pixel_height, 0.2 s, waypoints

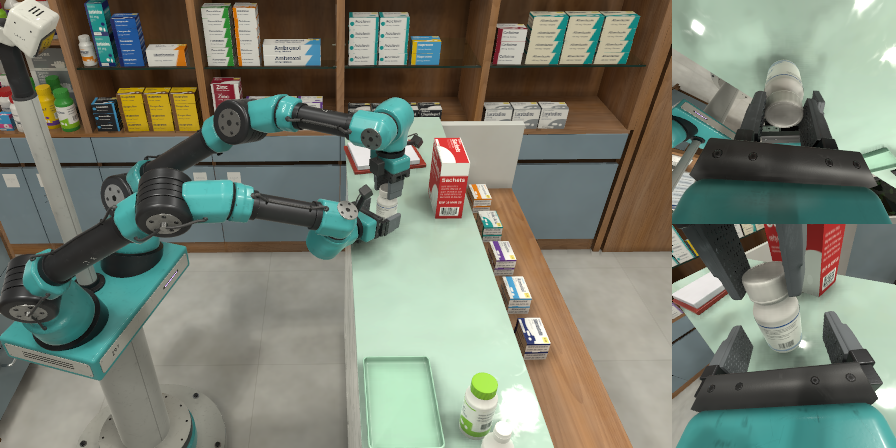R 112 848 1185, 70 13 70, 71 0 -70, 88. L 129 791 1210, 0 100 -1, 55 -1 -84, 42. Camera 903, 0 60 80, 100 0 0

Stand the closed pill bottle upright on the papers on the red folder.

R361217075500500500499 L389162131500486500490
